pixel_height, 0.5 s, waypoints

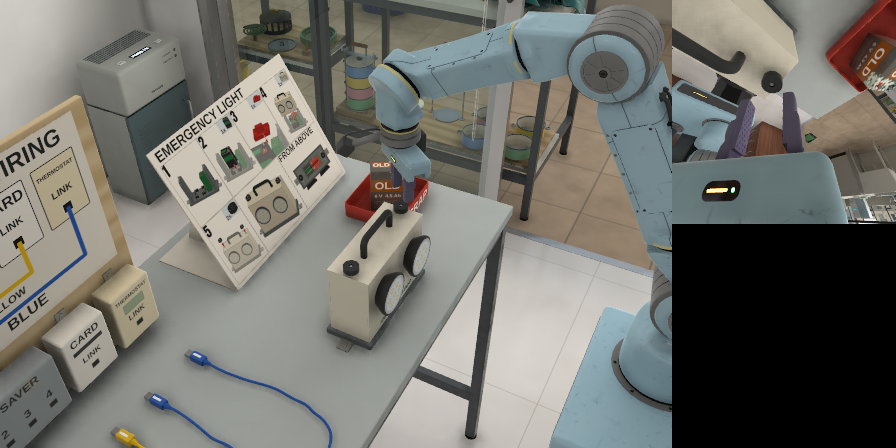R 75 725 983, -1 100 0, -36 0 93, 35. Camera 928, -3 64 77, 100 4 0

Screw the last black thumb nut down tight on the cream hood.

R433155278499499500535
